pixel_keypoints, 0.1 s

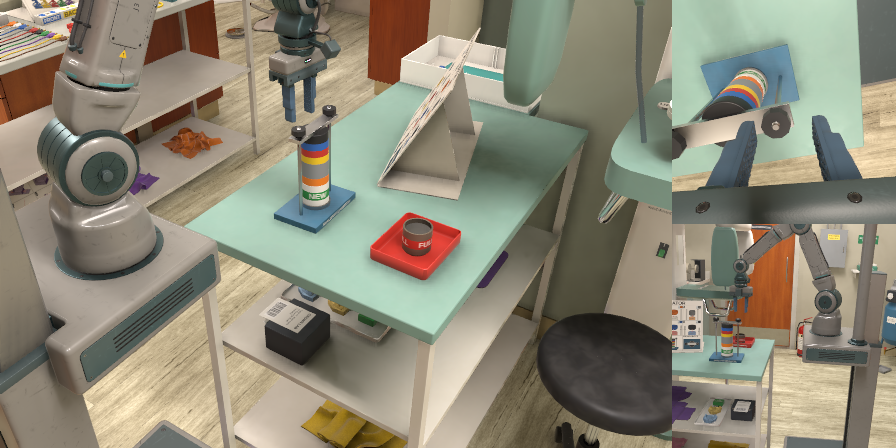R -70 -219 1281, 0 82 57, -63 44 -63, 44. Base. Camera 820, 0 -82 -57

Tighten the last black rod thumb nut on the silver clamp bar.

R464233478474311492457341465 B500500500
